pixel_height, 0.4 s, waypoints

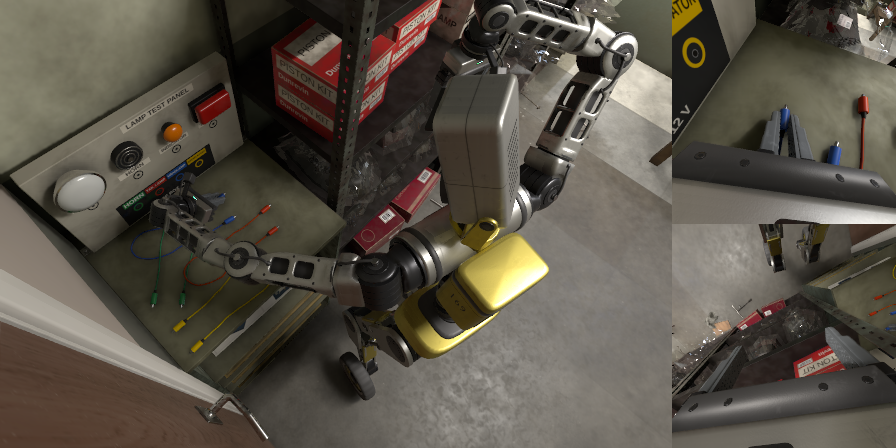R 309 675 690, -3 100 0, -84 -2 -54, 110. L -279 1079 633, 45 65 62, 80 0 -59, 12. Base. Camera 1094, 6 89 46, 100 -7 0

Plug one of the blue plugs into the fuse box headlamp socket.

L213186092477470513488 B500500500
